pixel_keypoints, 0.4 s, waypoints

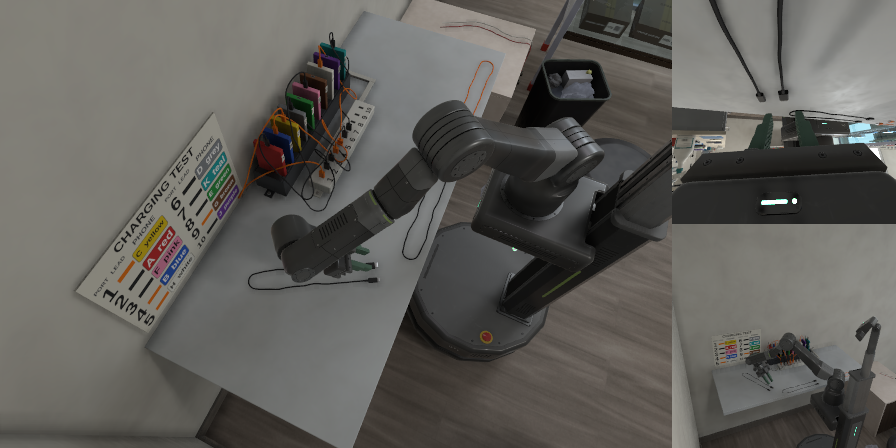R 69 85 1010, 72 26 65, -9 -88 46, 32. Base. Camera 991, 0 -46 -89

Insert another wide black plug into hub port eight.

R489542529530566520527542516 B500500500
